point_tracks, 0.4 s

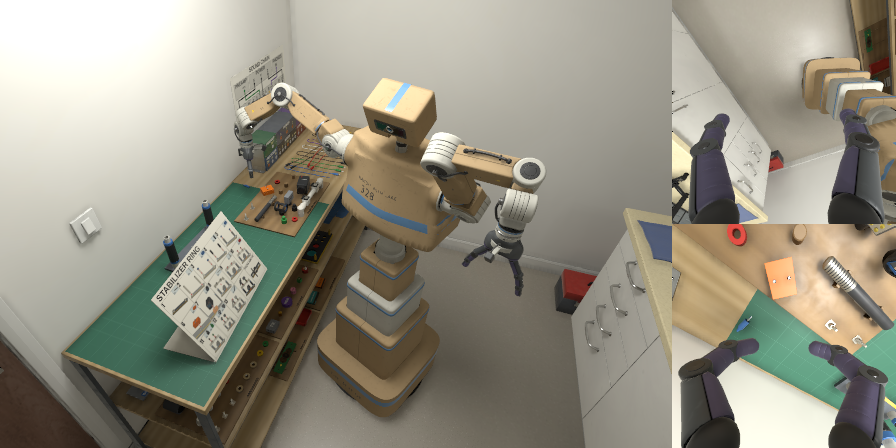R -400 -236 1868, -1 78 63, 26 61 -75, 54, tips 0 -36 134, 0 35 134. L 410 138 1048, -1 76 65, -73 -45 52, 126, tips 0 75 146, 0 -74 147. Base. Camera 1164, 1 -76 -65
0: (246.4, 149.9, 1.793)
1: (249.0, 168.7, 1.896)
2: (250.6, 176.8, 1.841)
3: (0.000, -0.036, 0.134)
4: (0.000, 0.035, 0.134)
10: (503.4, 242.1, 0.970)
11: (465.6, 261.7, 1.086)
12: (517.4, 290.2, 1.010)
13: (0.000, 0.075, 0.146)
14: (0.000, -0.074, 0.147)
base: (0.000, 0.000, 0.000)

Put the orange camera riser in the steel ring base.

0: (258.3, 157.6, 1.833)
1: (258.9, 175.5, 1.936)
2: (263.5, 183.3, 1.885)
3: (0.000, -0.035, 0.134)
10: (503.5, 242.0, 0.971)
11: (465.7, 261.6, 1.086)
12: (517.5, 290.1, 1.011)
